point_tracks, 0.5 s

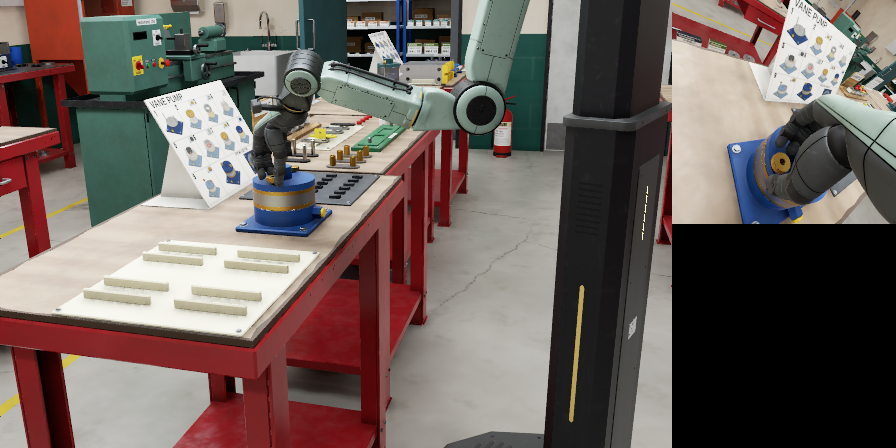R -137 -107 1566, 0 94 34, -47 -30 83, 41, tips 19 26 149, 31 86 149, 8 86 150, -13 48 76. Base. Camera 490, -2 -95 -30
0: (269.8, 118.3, 1.526)
1: (277.0, 177.0, 1.541)
2: (265.8, 170.2, 1.592)
3: (0.019, 0.026, 0.149)
4: (0.031, 0.086, 0.149)
5: (0.008, 0.086, 0.150)
6: (-0.013, 0.048, 0.076)
base: (0.000, 0.000, 0.000)

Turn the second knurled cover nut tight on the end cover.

0: (270.7, 116.7, 1.525)
1: (279.8, 174.9, 1.546)
2: (263.5, 168.6, 1.588)
3: (0.020, 0.027, 0.149)
4: (0.031, 0.085, 0.149)
6: (-0.013, 0.048, 0.080)
